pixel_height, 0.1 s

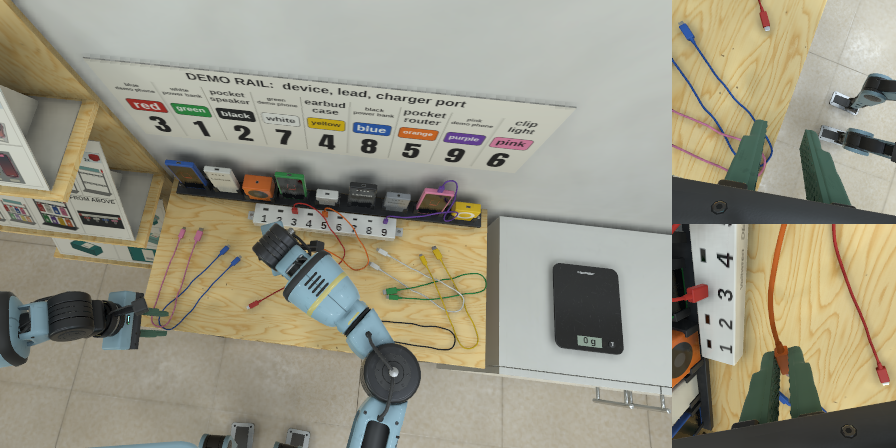R -138 1006 253, -11 97 23, 26 25 -93, 10. L -385 966 76, 41 91 1, 2 0 -100, 30. Base. Camera 1123, 0 95 30, 100 0 0

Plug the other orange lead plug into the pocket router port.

R298244126516482480490 L160322158 B500500500
